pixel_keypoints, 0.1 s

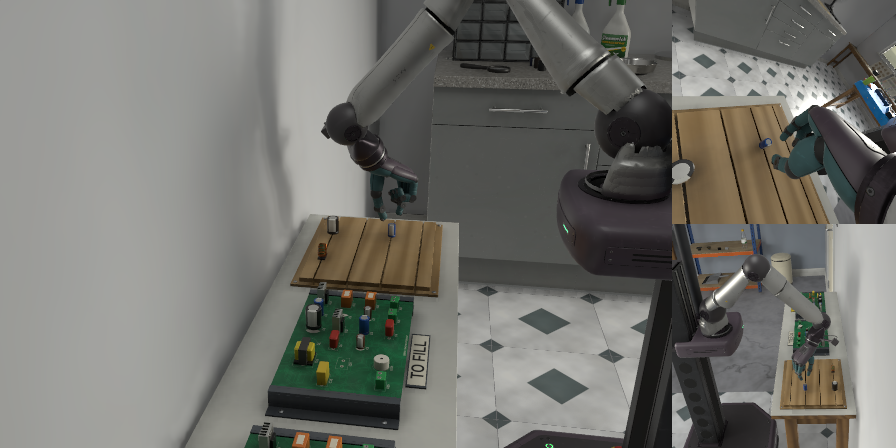R 112 -25 1384, 3 91 41, 83 -26 50, 14, tips 15 27 124, 16 67 126, 6 43 74, -10 40 66, -21 39 60. Base. Camera 586, -1 -92 -39

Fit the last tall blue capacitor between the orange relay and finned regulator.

R555401516548487515562480517t500500501i500500500m500500499r500500500l500500500
